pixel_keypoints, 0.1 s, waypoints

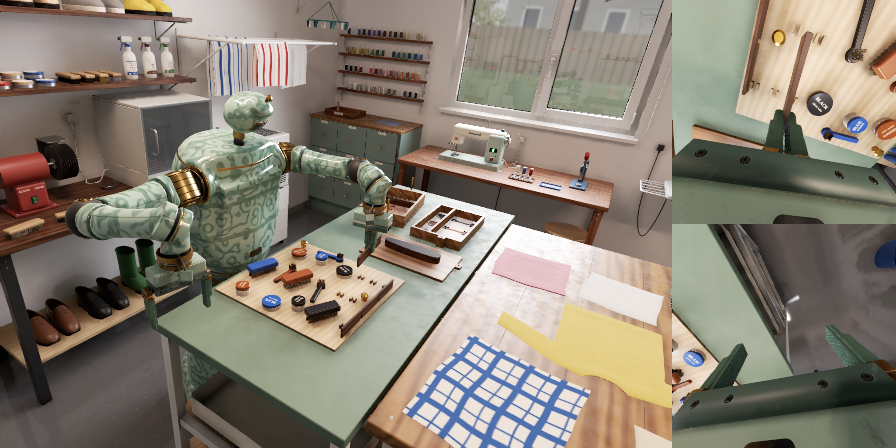R -335 189 925, -6 91 42, -71 26 -66, 110. L 106 75 1333, -6 91 41, -90 -23 38, 5. Base. Camera 757, 7 -90 -42

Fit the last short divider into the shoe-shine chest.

R341557500373612501316647500 L540465539534516536538517541 B500500500
